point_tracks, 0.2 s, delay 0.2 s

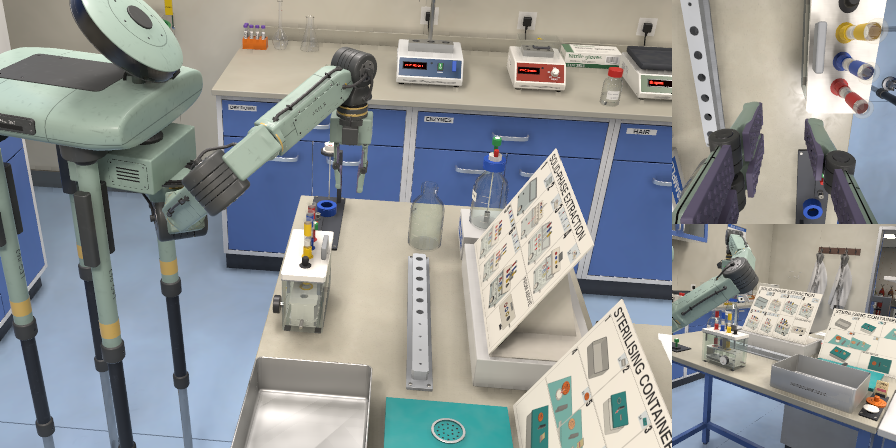R 29 -93 1645, -3 87 49, -100 -7 7, 32. Base. Camera 1026, 3 -87 -49
0: (350.6, 126.0, 1.586)
1: (360.8, 179.9, 1.643)
2: (336.3, 178.3, 1.646)
base: (0.000, 0.000, 0.000)

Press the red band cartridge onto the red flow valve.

done
